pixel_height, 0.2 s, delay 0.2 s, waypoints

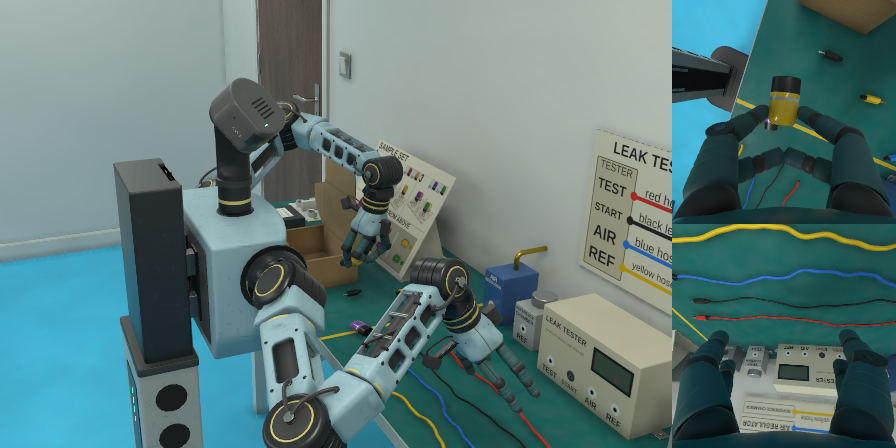R 269 663 1030, 50 86 12, -37 9 92, 112, tips 19 -66 131, 19 66 131, -19 66 131, -19 -66 131. L 63 681 1529, -18 98 8, 69 7 72, 26, tips 19 20 131, 19 -23 134, -19 -7 108, -19 7 108. Base. Camera 831, 0 36 93, 100 -1 0

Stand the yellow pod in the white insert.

R500378168500500501500t500500500i500500500m500500500r500500500 L361261150500500500485t500492498i500511497m500502499r500498499 B498506500
